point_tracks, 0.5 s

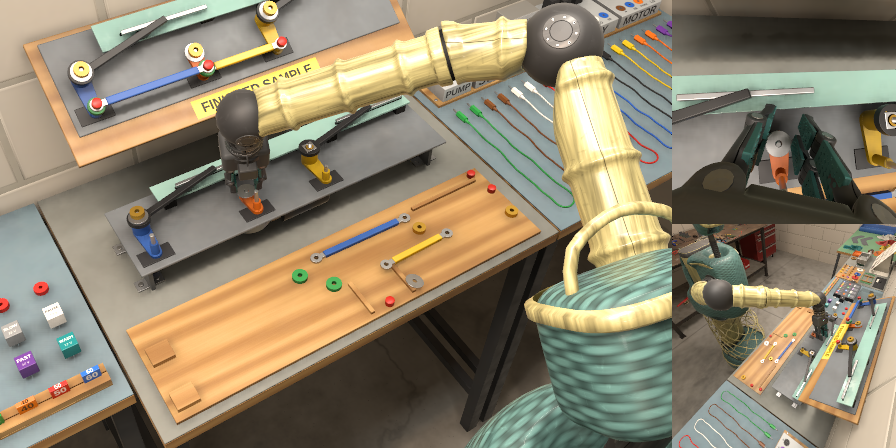R -169 -89 1412, -11 33 94, 98 -15 16, 32. Camera 1120, 3 -66 -75
0: (243.1, 146.7, 1.300)
1: (229.2, 176.4, 1.408)
2: (257.4, 172.4, 1.416)

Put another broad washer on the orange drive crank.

0: (243.1, 148.6, 1.303)
1: (230.6, 177.8, 1.411)
2: (256.0, 174.3, 1.419)
